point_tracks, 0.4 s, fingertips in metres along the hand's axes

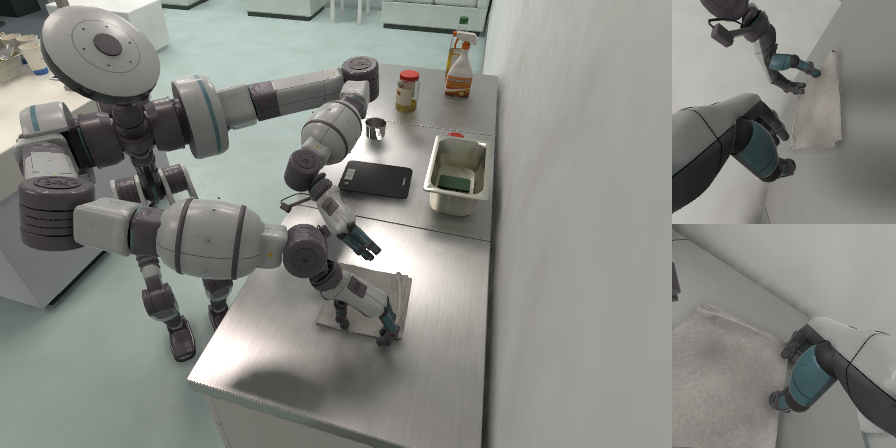R 61 226 933, 2 75 66, 94 21 -27, 66, tips 21 15 153, 30 101 155, 6 101 154. L 76 59 1068, 66 61 44, -26 -36 89, 36, tips 21 -30 153, 30 -86 154, 6 -87 154. Camera 805, 0 -75 -66
0: (364.2, 291.2, 0.854)
1: (344.1, 321.3, 0.945)
2: (381.9, 332.1, 0.922)
3 thumb: (0.021, 0.015, 0.153)
4 index: (0.030, 0.101, 0.155)
5 middle: (0.006, 0.101, 0.154)
10: (333.7, 216.8, 1.015)
11: (361.8, 242.0, 1.093)
12: (369.0, 251.3, 1.043)
13 thumb: (0.021, -0.030, 0.153)
14 index: (0.030, -0.086, 0.154)
15 middle: (0.006, -0.087, 0.154)

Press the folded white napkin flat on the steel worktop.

0: (366.2, 286.0, 0.843)
1: (345.7, 316.9, 0.934)
2: (384.1, 327.8, 0.911)
3 thumb: (0.021, 0.014, 0.153)
10: (333.8, 216.9, 1.015)
11: (361.8, 242.0, 1.093)
12: (369.2, 251.4, 1.042)
13 thumb: (0.022, -0.029, 0.153)
14 index: (0.030, -0.087, 0.154)
15 middle: (0.006, -0.087, 0.155)
